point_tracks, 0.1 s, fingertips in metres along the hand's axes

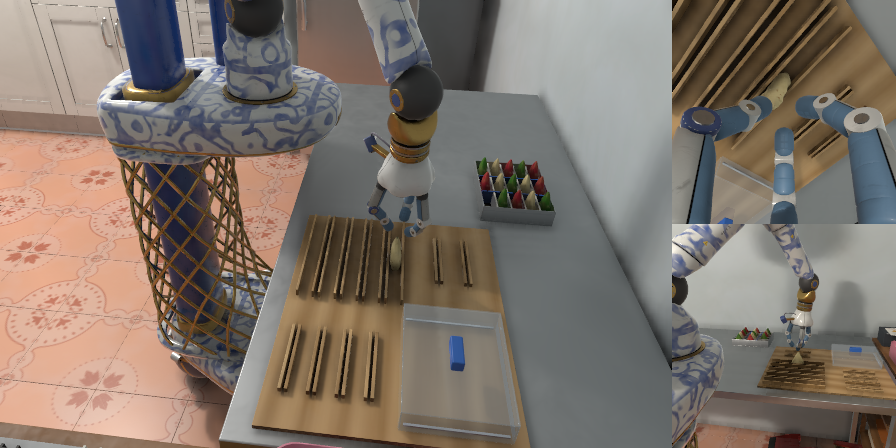R 112 -3 903, 0 71 70, 99 -9 9, 25, tips 0 -20 147, 18 10 147, -18 10 147. Base. Camera 629, 2 -80 -60
0: (406.4, 166.4, 0.819)
1: (387.4, 222.4, 0.901)
2: (412.7, 220.1, 0.905)
3 thumb: (0.000, -0.020, 0.147)
4 index: (0.018, 0.010, 0.147)
5 middle: (-0.018, 0.010, 0.147)
base: (0.000, 0.000, 0.000)

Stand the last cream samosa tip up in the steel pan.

0: (405.2, 170.2, 0.821)
1: (386.2, 225.9, 0.902)
2: (411.3, 223.7, 0.906)
4 index: (0.017, 0.010, 0.147)
5 middle: (-0.017, 0.010, 0.147)
